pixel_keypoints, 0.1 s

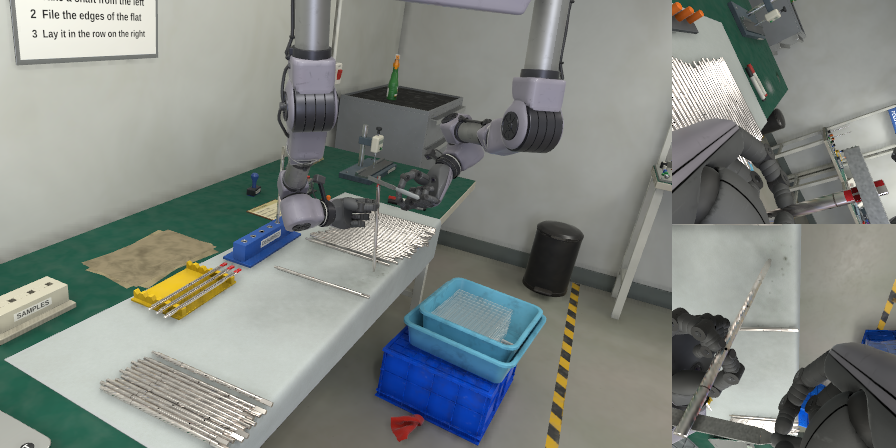R 144 -77 1295, -86 2 -52, -4 99 10, 0, tips 14 35 109, 21 53 109, 5 45 62, -12 43 56, -28 40 51. L 110 -44 1372, 100 0 -2, -2 7 -100, 0, tips 16 -37 108, 21 -53 109, 5 -45 63, -12 -43 56, -28 -40 51. Base. Camera 646, 11 -92 -38

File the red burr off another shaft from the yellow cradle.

R593448509555438509554455509t504517490i499485488m500500500r500500501l500500500 L495474499543474499543474499t501487494i499516487m500500500r500500500l500500500 B500500500
